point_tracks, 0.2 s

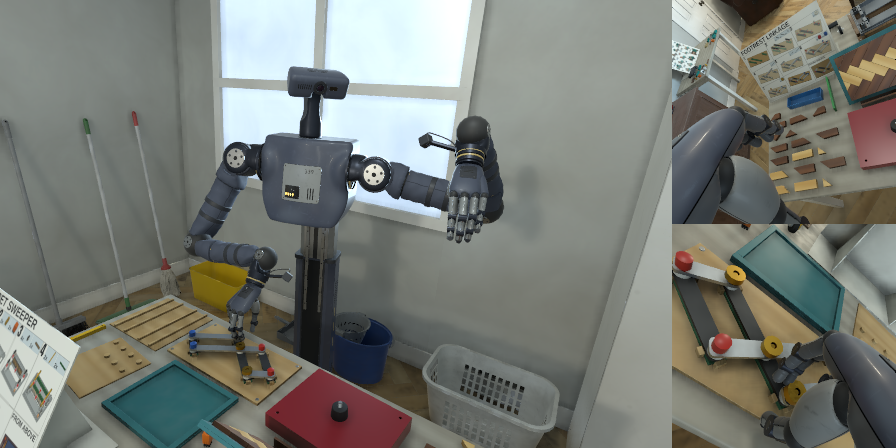R -265 317 1167, -4 96 29, -53 22 -82, 33, tips 18 24 124, 23 70 125, 10 75 127, -10 40 66, -21 39 59. L 253 7 852, -6 95 31, 26 -28 92, 96, tips 15 12 123, 21 -106 124, 4 -106 125, -13 -107 122, -28 -104 102. Base. Camera 718, 6 -95 -30
0: (244.3, 293.7, 1.132)
1: (251.5, 326.5, 1.189)
2: (238.7, 334.5, 1.145)
3: (0.018, 0.024, 0.124)
4: (0.023, 0.070, 0.125)
5: (0.010, 0.075, 0.127)
6: (-0.010, 0.040, 0.066)
7: (-0.021, 0.039, 0.059)
10: (461.3, 171.0, 0.815)
11: (452.1, 218.8, 0.906)
12: (452.6, 234.3, 0.798)
13: (0.015, 0.012, 0.123)
14: (0.021, -0.106, 0.124)
15: (0.004, -0.106, 0.125)
16: (-0.013, -0.107, 0.122)
17: (-0.028, -0.104, 0.102)
base: (0.000, 0.000, 0.000)

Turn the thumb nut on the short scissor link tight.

0: (233.3, 290.3, 1.152)
1: (240.3, 322.6, 1.209)
2: (227.6, 329.9, 1.167)
3: (0.016, 0.024, 0.124)
4: (0.023, 0.069, 0.125)
5: (0.006, 0.070, 0.125)
6: (-0.010, 0.040, 0.065)
7: (-0.022, 0.039, 0.060)
10: (459.5, 169.8, 0.816)
11: (450.6, 217.8, 0.906)
12: (451.0, 233.0, 0.799)
base: (0.000, 0.000, 0.001)
